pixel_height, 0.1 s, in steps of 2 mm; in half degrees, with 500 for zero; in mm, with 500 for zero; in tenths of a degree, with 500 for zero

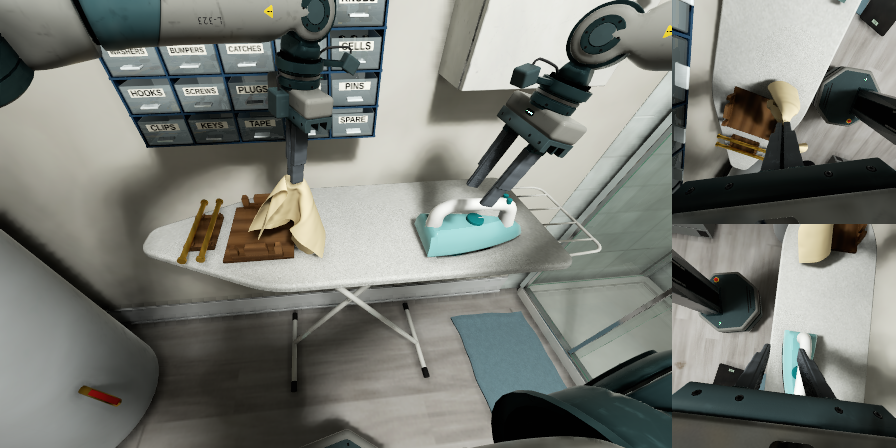R 286 325 420, -27 96 -2, -7 0 100, 50. L -80 301 437, -14 99 -2, 57 6 -82, 2. Base. Camera 1423, 0 71 71, 100 0 0

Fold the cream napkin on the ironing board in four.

R481189549 L296175565493524509501 B500500500
